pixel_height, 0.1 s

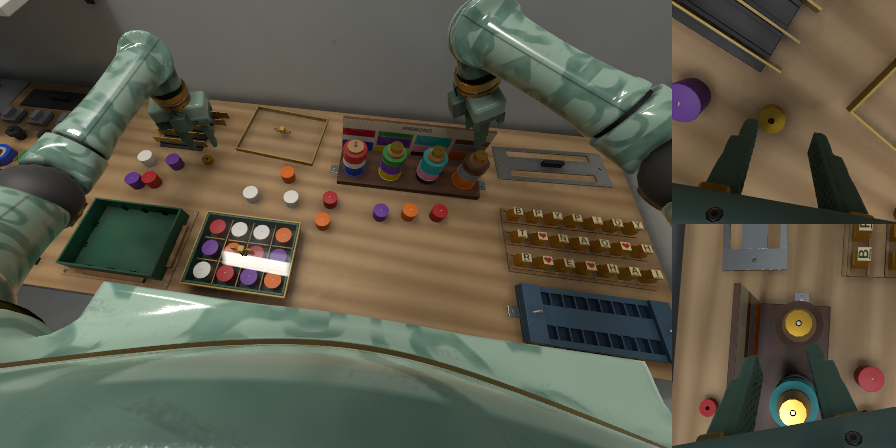R 281 399 400, 41 91 6, 14 0 -99, 37. L -329 503 464, 1 100 0, 98 -1 21, 42. Base. Camera 567, 0 90 43, 100 0 0

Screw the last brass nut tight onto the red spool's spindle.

R482129169502455494500 L202142065500500500500 B500500500
